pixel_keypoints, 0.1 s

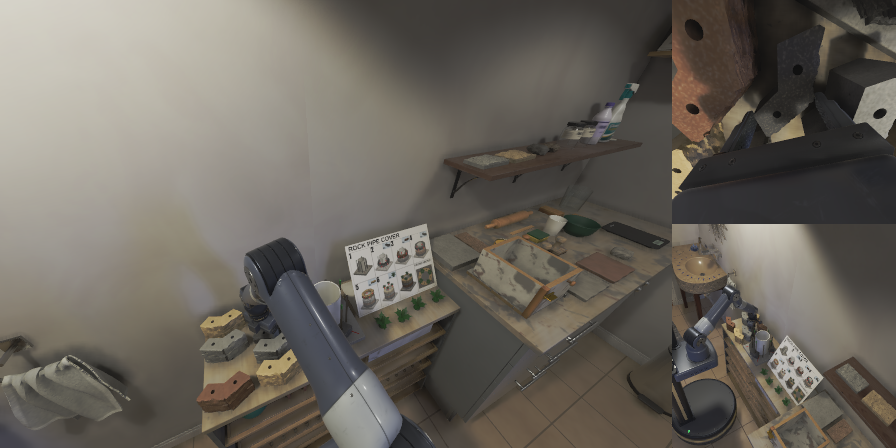R -258 405 831, 0 84 55, 90 24 -36, 85. Base. Camera 829, 0 -84 -54

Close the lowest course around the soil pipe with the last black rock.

R424633500421656495438670506
